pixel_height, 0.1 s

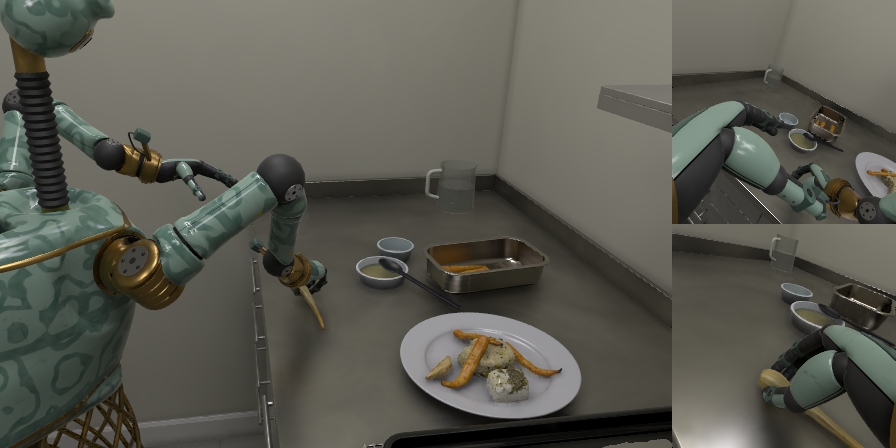R -58 584 1066, -21 85 48, 83 -9 54, 16, tips 13 24 105, 18 53 106, 3 53 106. L -220 360 1042, 81 45 -39, -42 -2 -91, 81, tips 13 10 103, 18 -89 104, 3 -89 105. Camera 609, 1 38 93, 100 -2 0

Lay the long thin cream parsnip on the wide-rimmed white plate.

R304278049500500500485t500505499i500496499m500496499 L216188250500500500500
